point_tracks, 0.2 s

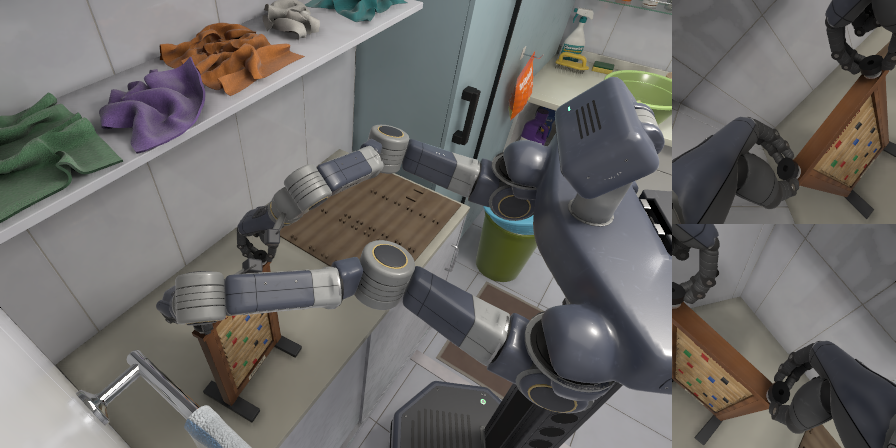R -164 66 943, -1 71 71, -95 -23 22, 22, tips 15 27 124, 24 65 125, 6 64 125, -10 41 57, -22 42 52. L -255 184 823, 0 71 71, 67 53 -53, 23, tips 15 -27 125, 23 -64 126, 6 -65 125, -10 -43 56, -22 -42 51. Base. Camera 1852, 0 -71 -70
0: (252.1, 213.2, 0.858)
1: (268.1, 255.8, 0.938)
2: (250.5, 251.0, 0.948)
3: (0.015, 0.027, 0.124)
4: (0.024, 0.065, 0.125)
5: (0.006, 0.064, 0.125)
6: (-0.010, 0.041, 0.057)
7: (-0.022, 0.042, 0.052)
10: (184.9, 281.2, 0.739)
11: (205.9, 327.6, 0.812)
12: (194.5, 313.0, 0.834)
13: (0.015, -0.027, 0.125)
14: (0.023, -0.064, 0.126)
15: (0.006, -0.065, 0.125)
16: (-0.010, -0.043, 0.056)
17: (-0.022, -0.042, 0.051)
base: (0.000, 0.000, 0.000)

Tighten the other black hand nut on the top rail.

0: (252.0, 213.6, 0.858)
1: (265.5, 255.0, 0.940)
2: (253.4, 252.4, 0.945)
3: (0.014, 0.028, 0.124)
4: (0.024, 0.064, 0.125)
7: (-0.021, 0.041, 0.052)
10: (184.7, 280.9, 0.739)
11: (204.3, 324.6, 0.816)
12: (195.9, 315.3, 0.831)
13: (0.016, -0.028, 0.124)
16: (-0.010, -0.041, 0.056)
17: (-0.021, -0.041, 0.051)
